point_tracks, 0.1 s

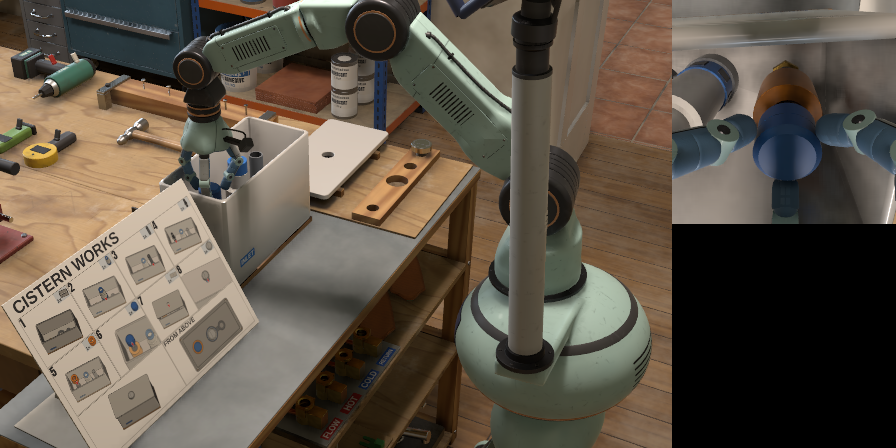R -233 -69 1873, 1 83 55, -88 27 -39, 42, tips 0 -27 146, 25 16 146, -26 16 146. Base. Camera 1162, -1 -84 -55
0: (204.8, 129.1, 1.807)
1: (225.3, 181.9, 1.885)
2: (194.3, 190.3, 1.861)
3: (0.000, -0.027, 0.146)
4: (0.025, 0.016, 0.146)
5: (-0.026, 0.016, 0.146)
base: (0.000, 0.000, 0.000)

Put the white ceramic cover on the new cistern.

0: (204.3, 123.2, 1.800)
1: (224.9, 176.3, 1.879)
2: (193.7, 184.8, 1.854)
